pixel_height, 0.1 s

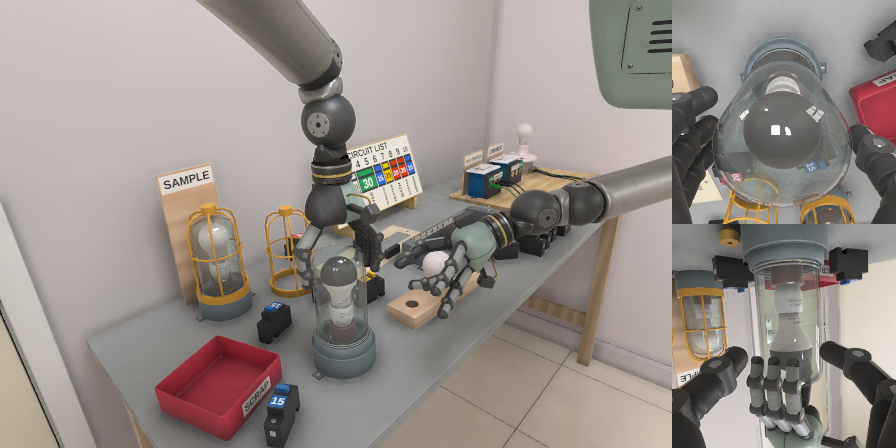R 105 346 615, -92 34 -16, 18 1 -98, 54, tips 0 -37 145, 23 99 132, 0 35 146, -23 103 129. L -17 315 586, 0 100 0, -84 0 -54, 95, tips 0 57 145, 23 -56 146, 0 -56 147, -23 -56 147. Base. Camera 494, -2 38 93, 100 6 0

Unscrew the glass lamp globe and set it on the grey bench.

R410271148500500500501t500500500i500503497m500500500r500500500 L337267179500555500501t500500500i500500501m500500500r500500500 B500500500
